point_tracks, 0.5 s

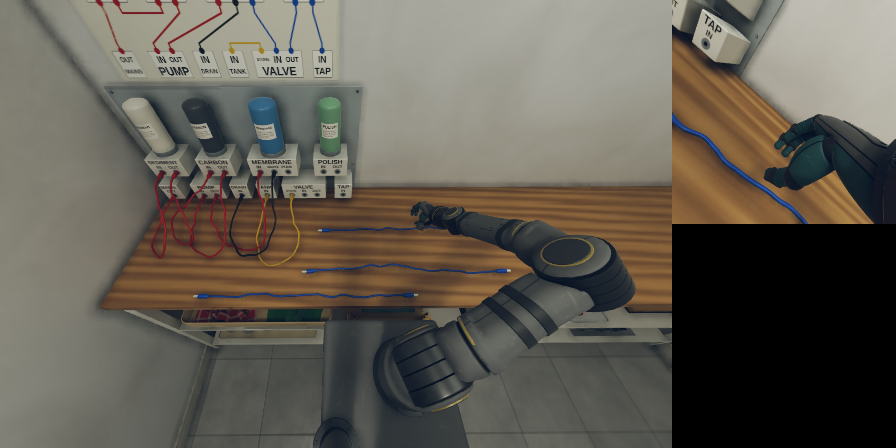R 299 -22 842, -13 44 89, -2 -90 44, 26, tips 13 20 105, 21 59 106, 5 58 105. Base. Head 0 52. Camera 1538, 0 -61 -79
0: (431.1, 200.3, 0.735)
1: (415.7, 222.7, 0.832)
2: (413.6, 211.8, 0.852)
3: (0.013, 0.020, 0.105)
4: (0.021, 0.059, 0.106)
5: (0.005, 0.058, 0.105)
base: (0.000, 0.000, 0.000)
head: (-0.001, 0.909)

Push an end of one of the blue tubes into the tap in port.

0: (395.2, 201.1, 0.733)
1: (380.5, 223.3, 0.827)
2: (379.2, 212.4, 0.847)
3: (0.012, 0.020, 0.105)
5: (0.005, 0.059, 0.105)
